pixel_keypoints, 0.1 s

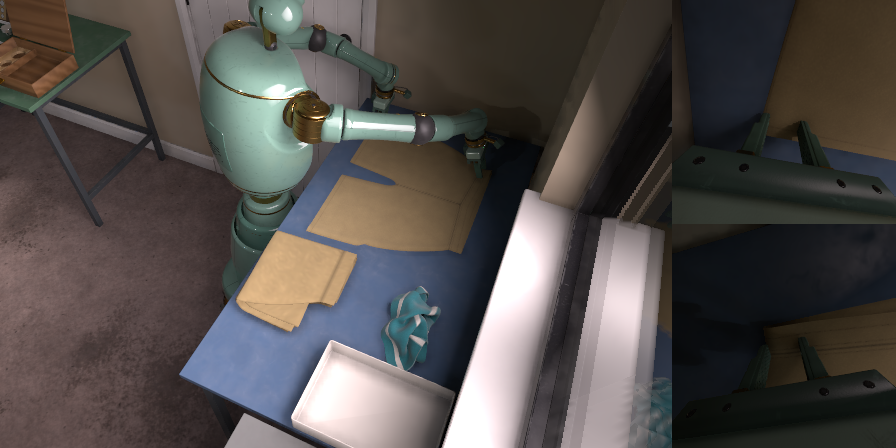R 511 -189 1862, 31 70 64, -41 70 -58, 40. L 178 -401 2038, 0 64 77, -41 70 -58, 40. Base. Camera 1338, 0 -63 -77

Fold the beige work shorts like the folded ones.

R638379501645411502641430499 L547306501 B500500500
